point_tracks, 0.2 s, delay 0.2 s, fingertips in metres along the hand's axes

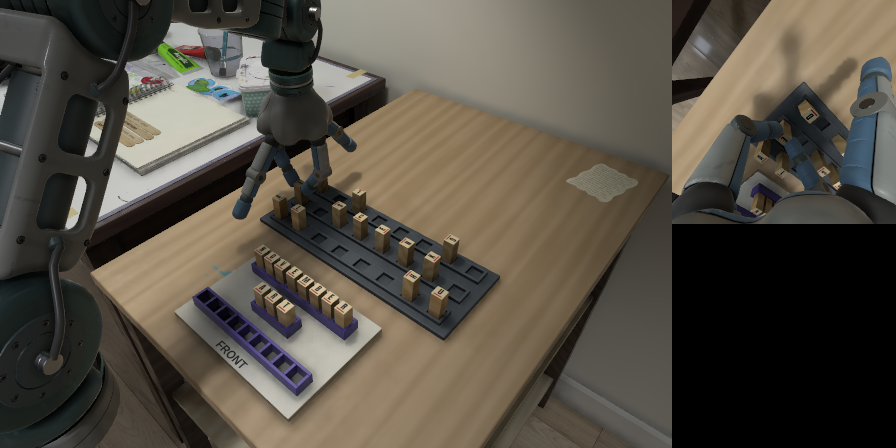R -57 -68 767, 2 76 65, 73 43 -53, 11, tips 0 -16 157, 119 0 142, 0 14 157, -119 0 142. Base. Camera 499, -3 -76 -65
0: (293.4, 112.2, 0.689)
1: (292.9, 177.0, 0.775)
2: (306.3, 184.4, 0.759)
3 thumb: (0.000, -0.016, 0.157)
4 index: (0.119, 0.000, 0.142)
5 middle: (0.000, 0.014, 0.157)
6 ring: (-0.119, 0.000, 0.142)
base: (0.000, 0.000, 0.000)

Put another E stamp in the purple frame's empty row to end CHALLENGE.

0: (290.6, 85.3, 0.660)
1: (292.7, 156.9, 0.744)
2: (301.8, 161.5, 0.733)
3 thumb: (0.000, -0.007, 0.152)
4 index: (0.109, 0.000, 0.150)
5 middle: (0.000, 0.000, 0.149)
6 ring: (-0.109, 0.000, 0.150)
